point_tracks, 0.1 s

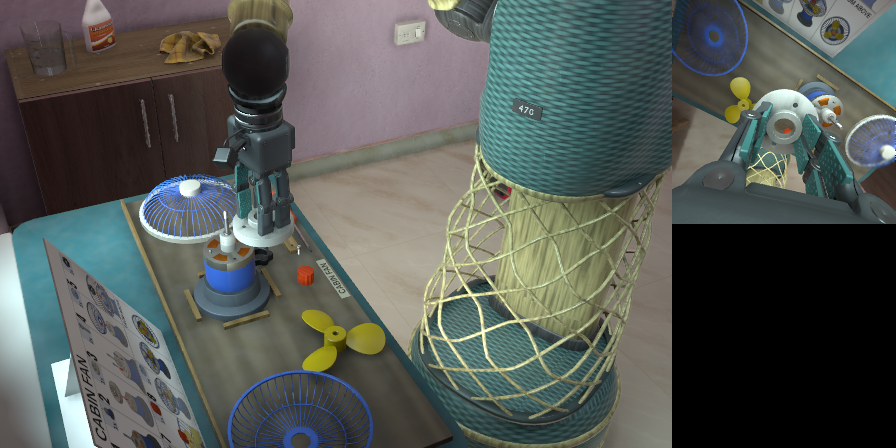R -106 -19 1078, -2 80 60, -63 -47 61, 41. Camera 864, 2 -81 -59
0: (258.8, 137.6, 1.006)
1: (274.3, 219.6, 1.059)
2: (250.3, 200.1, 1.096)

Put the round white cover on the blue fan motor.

0: (252.1, 133.9, 1.013)
1: (265.9, 213.9, 1.069)
2: (246.2, 197.8, 1.101)
